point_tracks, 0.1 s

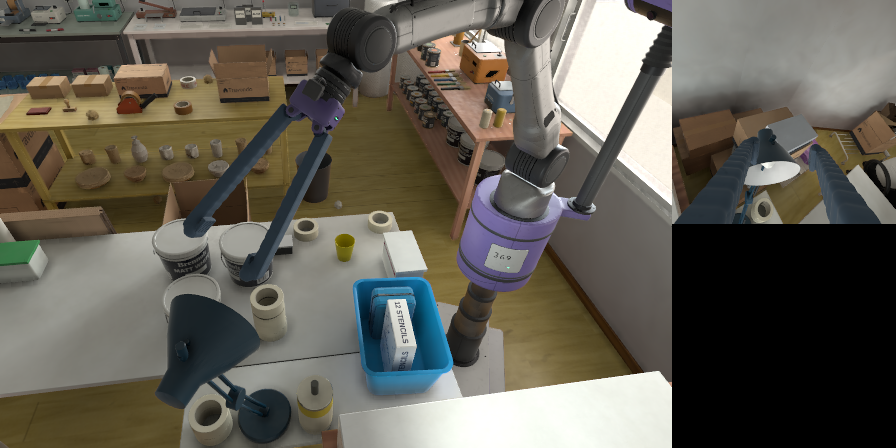R -191 39 727, -57 82 12, -80 -58 17, 100. Camera 2113, 2 -75 -67
0: (261.9, 188.4, 0.712)
1: (250.6, 266.5, 0.717)
2: (198.3, 225.7, 0.737)

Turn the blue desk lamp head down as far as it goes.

0: (277.5, 175.5, 0.719)
1: (276.2, 259.7, 0.723)
2: (206.4, 207.0, 0.750)
